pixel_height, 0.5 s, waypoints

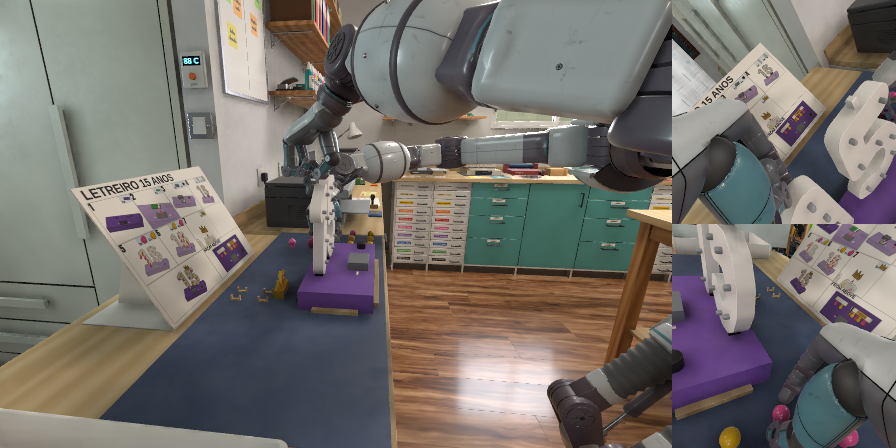R -22 311 935, 20 94 -27, -79 -1 -61, 12, tips 22 35 153, 23 81 155, 8 54 93. L -54 106 657, -1 100 0, 85 1 -53, 0, tips 30 -54 100, 26 -59 153, 8 -55 93. Base. Camera 354, 0 27 96, 100 0 0

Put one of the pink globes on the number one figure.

R328239042500500500488t501508498i502489498m500500498 L309187248t500499500i500499500m500500500 B500500500
